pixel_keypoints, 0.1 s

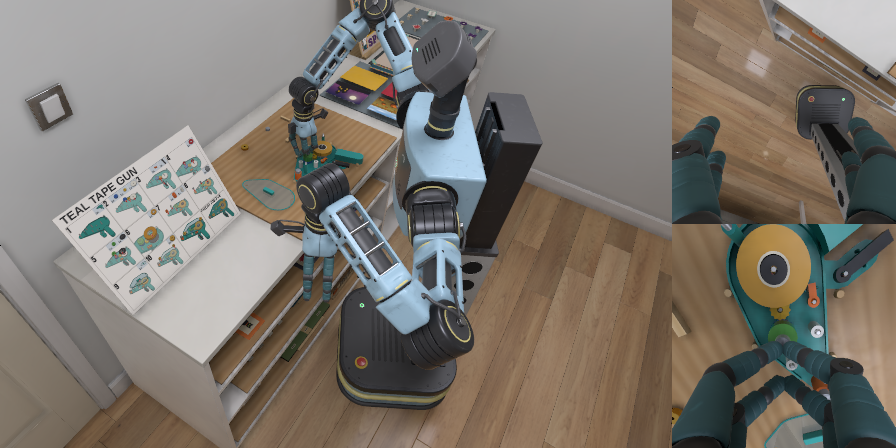R -107 -240 1538, -6 66 75, 62 61 -49, 0, tips 19 -9 130, 19 6 130, -19 6 130, -19 -5 130. L -34 87 947, -5 66 75, 4 -75 66, 112, tips 19 66 131, 19 -66 131, -19 -66 131, -19 66 131. Base. Camera 1064, 6 -66 -75

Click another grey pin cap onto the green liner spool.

R467346503t500509496i500486493m500486493r500514493 L484504500 B500500500
